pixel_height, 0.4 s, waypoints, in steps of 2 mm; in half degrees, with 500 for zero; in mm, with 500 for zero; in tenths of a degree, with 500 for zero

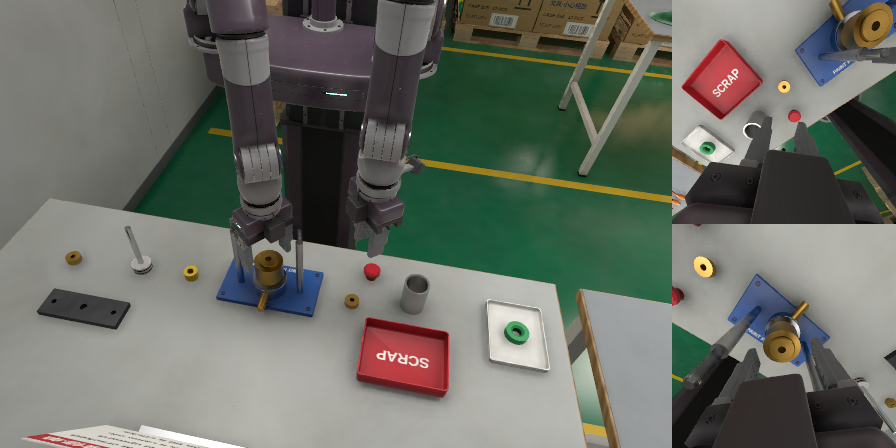R -101 661 565, 0 100 1, -77 0 -64, 74. L 87 599 548, 0 100 1, -49 -1 87, 34. Base. Camera 1596, 3 71 70, 100 -5 0

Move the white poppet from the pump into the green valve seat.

R266262453500500499500 L368241499 B500500500
